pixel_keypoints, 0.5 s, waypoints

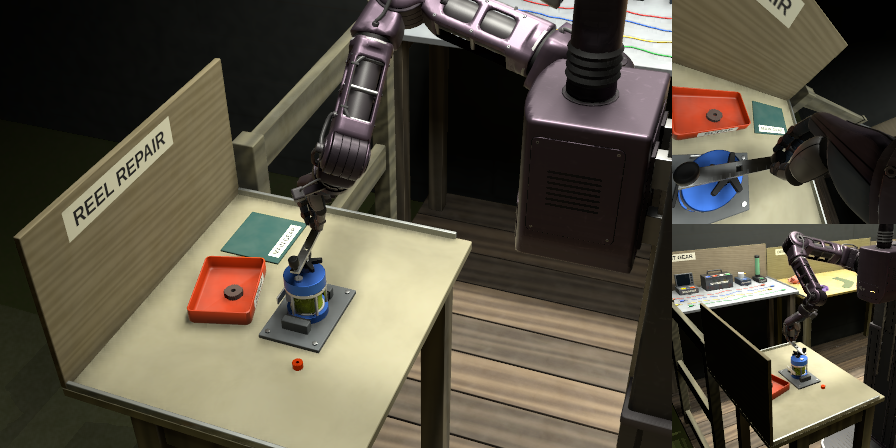R -34 -4 1559, 5 80 59, -46 -51 73, 8, tips 12 29 104, 20 51 106, 4 48 104, -9 36 47, -18 35 43. Base. Camera 1075, -6 -80 -59

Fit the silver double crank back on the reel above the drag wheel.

R474408500482505501476495498t503515495i498489496m500497499r500499501l500500500 B500500500
